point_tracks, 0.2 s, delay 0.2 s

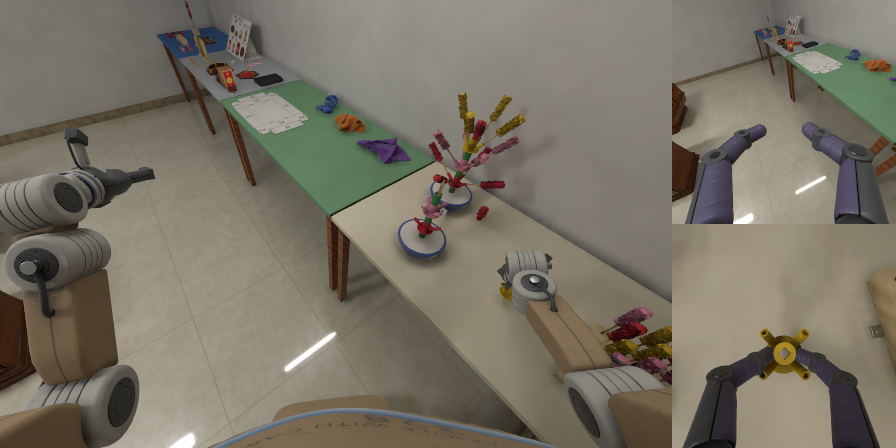R 519 185 743, 45 40 79, 43 68 -59, 20, tips 0 -18 146, 0 18 146. L -433 -107 530, -26 -35 90, 96 -12 24, 41, tips 0 29 146, 0 -28 147. Base. Head -6 49. Camera 762, 0 -66 -75
0: (518.4, 277.1, 0.648)
1: (507.9, 281.2, 0.755)
2: (519.5, 292.6, 0.731)
3: (0.000, -0.018, 0.146)
4: (0.000, 0.018, 0.146)
10: (92.3, 183.8, 0.423)
11: (143.1, 170.3, 0.538)
12: (109.0, 172.4, 0.523)
13: (0.000, 0.029, 0.146)
14: (0.000, -0.028, 0.147)
base: (0.000, 0.000, 0.000)
head: (-0.100, 0.849)

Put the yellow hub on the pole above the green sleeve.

0: (523.1, 249.5, 0.602)
1: (507.8, 255.6, 0.713)
2: (516.8, 261.4, 0.700)
3: (0.000, -0.009, 0.143)
4: (0.000, 0.006, 0.142)
10: (92.3, 183.9, 0.423)
11: (143.1, 170.3, 0.538)
12: (109.0, 172.4, 0.523)
14: (0.000, -0.029, 0.147)
head: (-0.102, 0.850)
